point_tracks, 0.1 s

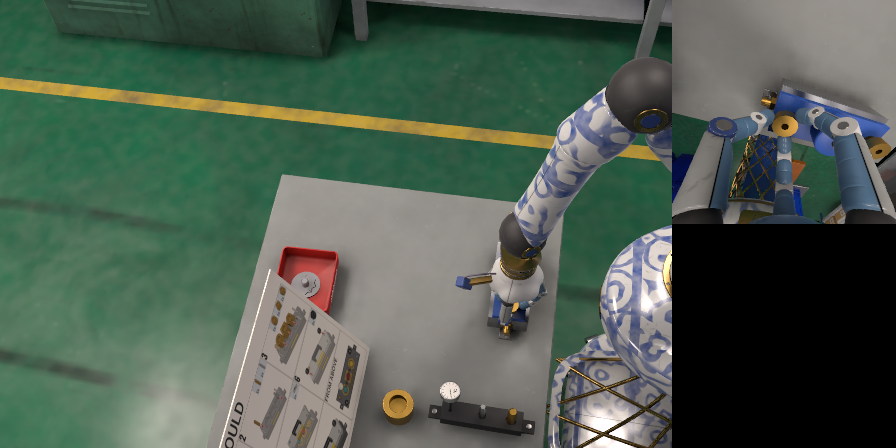R 313 145 1627, 9 51 85, 39 -81 44, 27, tips 0 -21 147, 20 12 147, -17 10 146. Base. Camera 1558, -9 -52 -85
0: (515.7, 272.7, 1.525)
1: (506.5, 315.5, 1.617)
2: (514.6, 293.1, 1.638)
3: (0.000, -0.021, 0.147)
4: (0.020, 0.012, 0.147)
5: (-0.017, 0.010, 0.146)
base: (0.000, 0.000, 0.000)

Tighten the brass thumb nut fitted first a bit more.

0: (515.5, 271.4, 1.522)
1: (508.5, 316.0, 1.612)
2: (513.0, 290.8, 1.636)
3: (0.000, -0.023, 0.146)
4: (0.022, 0.013, 0.146)
5: (-0.019, 0.011, 0.145)
